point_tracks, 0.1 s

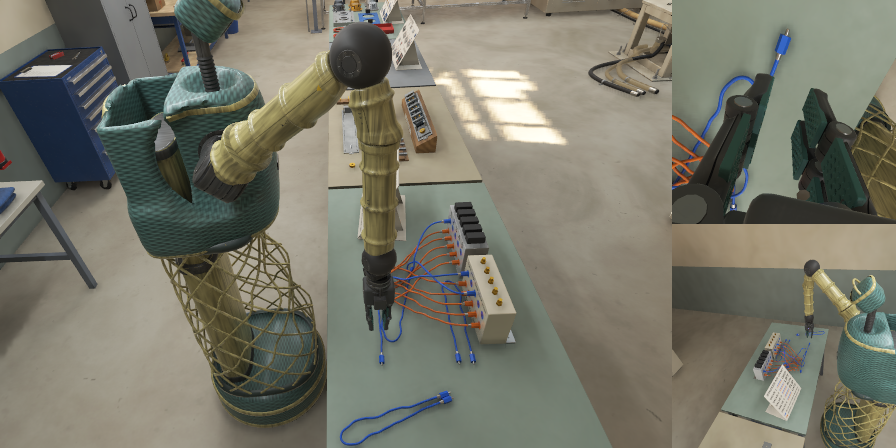R 118 269 1186, 5 80 60, -100 5 1, 28. Base. Camera 1141, -5 -76 -65
0: (377.5, 288.4, 1.113)
1: (385.5, 317.9, 1.185)
2: (368.5, 318.7, 1.186)
base: (0.000, 0.000, 0.000)

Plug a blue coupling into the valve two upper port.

0: (375.6, 289.8, 1.111)
1: (383.3, 319.9, 1.182)
2: (366.3, 320.0, 1.184)
base: (0.000, 0.000, -0.001)
